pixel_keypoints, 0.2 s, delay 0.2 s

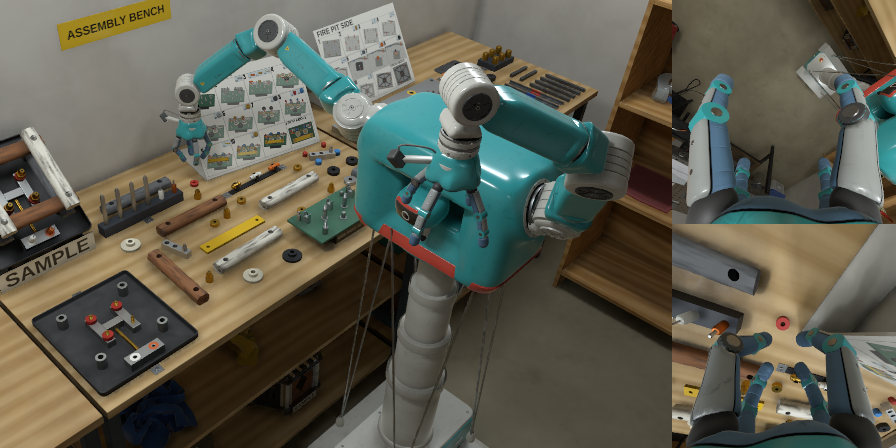R -410 -194 2056, -6 78 62, 92 -19 33, 39, tips 0 -26 123, 27 0 123, 0 26 123, -27 0 123. L 167 -8 1105, -7 79 61, -73 -46 51, 126, tips 0 73 123, 73 0 123, 0 -73 123, -73 0 123. Base. Camera 1240, 6 -79 -62

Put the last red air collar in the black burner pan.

R355351504348407505366403503t500505499i493500498m500493498r508500497 L619392500569459500645523500 B500500500
